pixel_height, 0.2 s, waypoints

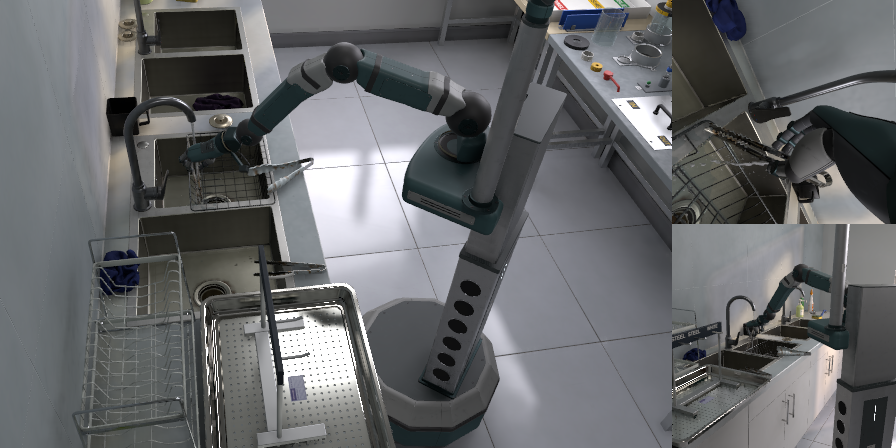R -337 1265 1470, -32 87 38, -93 -22 -29, 17, tips 15 29 125, 25 59 126, 6 63 125. Base. Camera 1376, 5 71 70, 100 -7 0

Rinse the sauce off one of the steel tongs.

R194165112501500500485t501503499i499497499m500499501 B500500500
